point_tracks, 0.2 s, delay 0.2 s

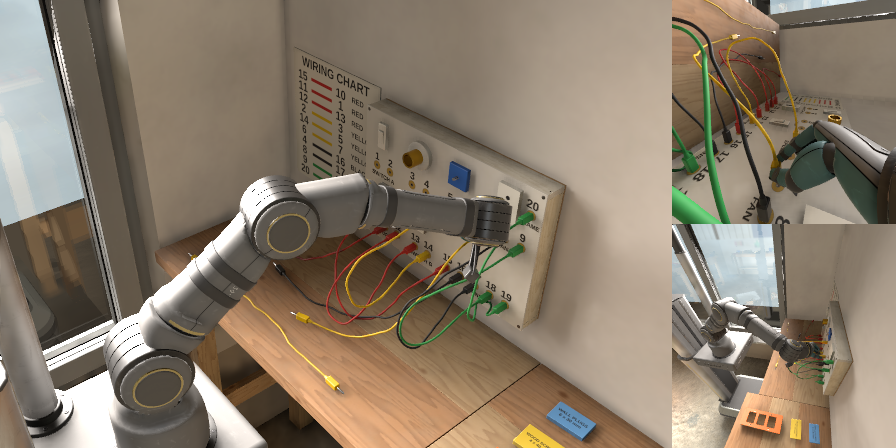R 239 21 1255, 52 32 79, -66 -43 61, 0, tips 11 31 104, 15 49 106, 5 38 52. Base. Camera 993, 0 -82 -57
0: (445.1, 212.2, 1.160)
1: (477.7, 237.7, 1.249)
2: (468.5, 232.6, 1.261)
3: (0.011, 0.031, 0.104)
4: (0.015, 0.049, 0.106)
5: (0.005, 0.038, 0.052)
base: (0.000, 0.000, 0.000)

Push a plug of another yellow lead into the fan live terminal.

0: (446.4, 209.2, 1.162)
1: (478.7, 236.2, 1.250)
2: (469.7, 231.1, 1.262)
3: (0.012, 0.043, 0.099)
4: (0.016, 0.035, 0.101)
